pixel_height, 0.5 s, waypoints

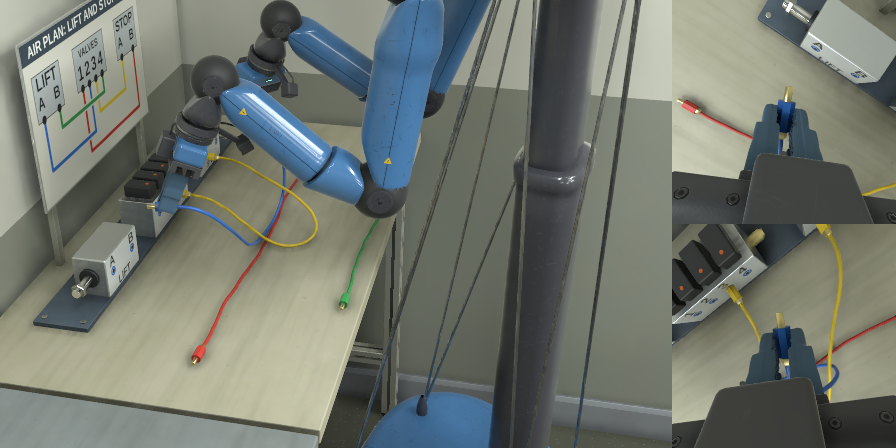R -187 724 1682, -38 91 14, 60 13 79, 14. L -277 723 1336, -40 91 -8, -17 1 99, 14. Base. Camera 925, 0 50 87, 100 0 0

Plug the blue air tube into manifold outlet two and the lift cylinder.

R210165132499460499486 L156234132498534496486
